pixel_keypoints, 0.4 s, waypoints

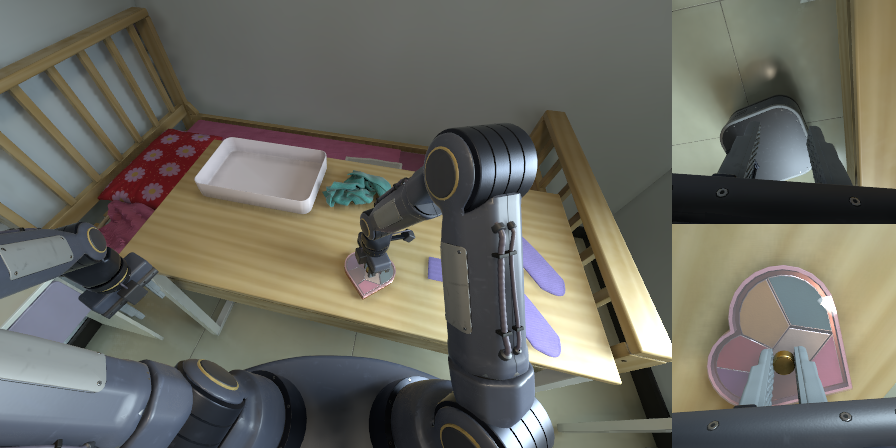R 96 130 796, 0 60 80, 30 76 -58, 18. L -408 172 605, 0 60 80, 49 -70 53, 43. Base. Camera 748, 0 -60 -80

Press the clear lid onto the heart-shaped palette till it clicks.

R537536508530562504534575510 L278579500
